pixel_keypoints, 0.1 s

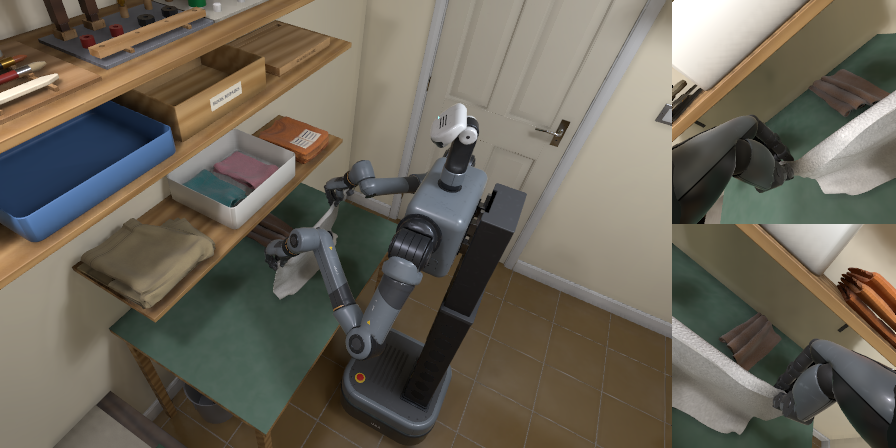R -12 -87 1701, -7 70 71, -87 -39 30, 0, tips 16 34 123, 24 49 125, 6 49 125, -13 48 121. L -192 133 1465, -6 70 71, 87 39 -31, 0, tips 16 -41 123, 24 -57 126, 6 -56 125, -13 -48 121. Base. Camera 1365, 7 -70 -71

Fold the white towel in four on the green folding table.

R500423486501461485497458486t504531487i498479490m500489494r500500500 L444513483449552482444548483t505468484i498521490m500512494r500500500 B500500500
